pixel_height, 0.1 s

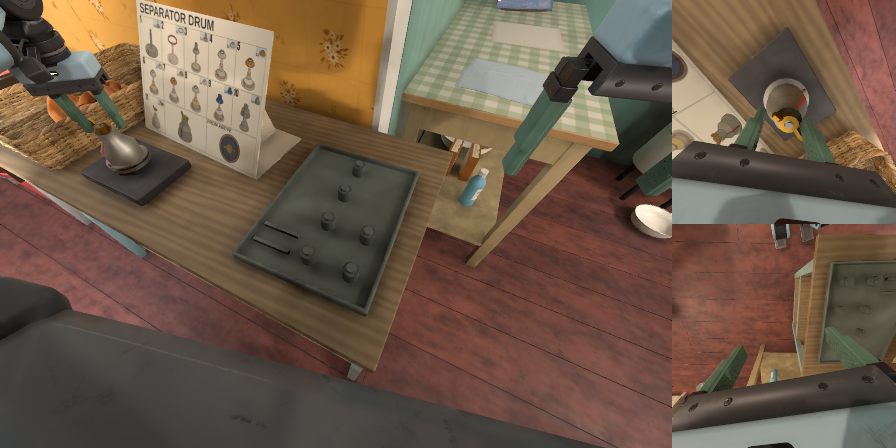R 231 161 180, 0 100 0, -98 0 22, 110. L -482 303 476, -1 100 0, -97 -1 -24, 50. Base. Camera 441, 0 81 59, 100 0 0

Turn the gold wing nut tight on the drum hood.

R583167280 L105118138500492501501 B500500500
